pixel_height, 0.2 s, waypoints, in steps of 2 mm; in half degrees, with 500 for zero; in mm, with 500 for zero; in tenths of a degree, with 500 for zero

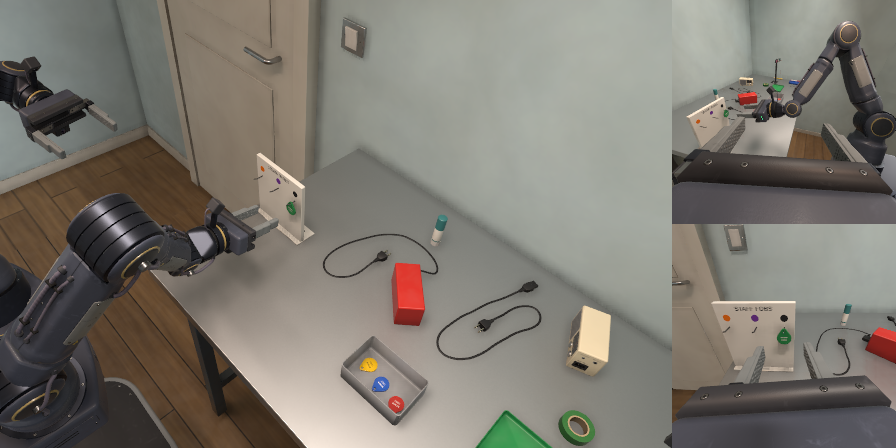R -114 772 772, 65 22 73, 76 -6 -65, 55. L -464 596 798, 82 20 -54, -55 -1 -84, 110. Base. Camera 1774, 5 71 70, 100 -7 0

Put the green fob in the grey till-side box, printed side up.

R270216491515505493500 L085137589500500500500 B500500500
